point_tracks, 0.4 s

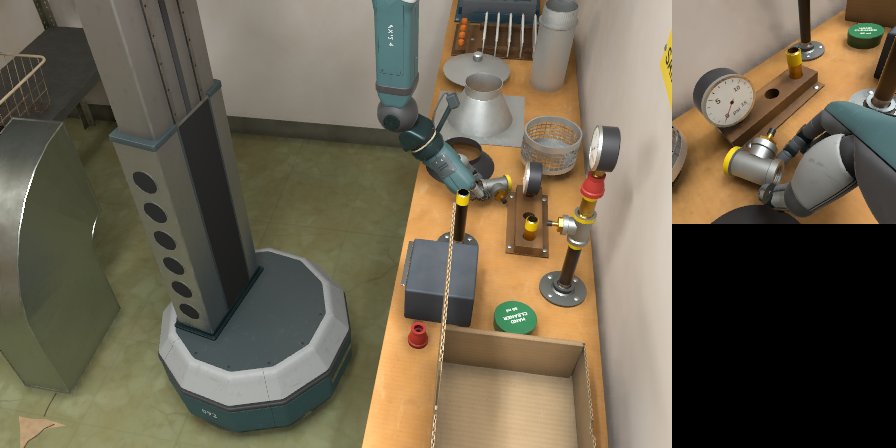R 289 -76 1262, 65 21 73, 26 84 -47, 15, tips 15 26 124, 15 68 125, 6 45 63. Base. Camera 862, -5 -72 -70
0: (448.8, 168.7, 1.175)
1: (476.9, 177.8, 1.271)
2: (483.5, 192.3, 1.254)
3: (0.015, 0.026, 0.124)
4: (0.015, 0.068, 0.125)
5: (0.006, 0.045, 0.063)
base: (0.000, 0.000, 0.000)

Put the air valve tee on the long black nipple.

0: (465.0, 163.3, 1.148)
1: (470.8, 184.3, 1.259)
2: (476.0, 192.2, 1.250)
3: (0.016, 0.037, 0.122)
4: (0.016, 0.057, 0.123)
